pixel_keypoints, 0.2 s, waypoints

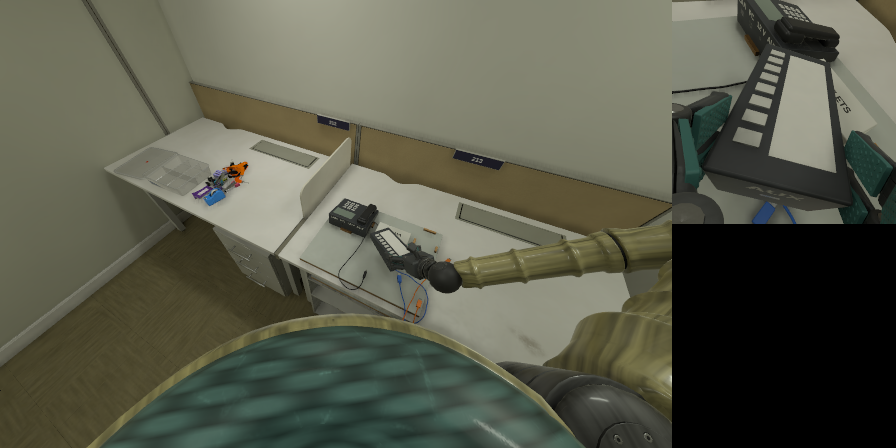R 240 114 844, -27 -15 95, 93 -28 22, 90. Camera 899, 0 -64 -77

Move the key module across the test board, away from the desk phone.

R589569481562550498587547476
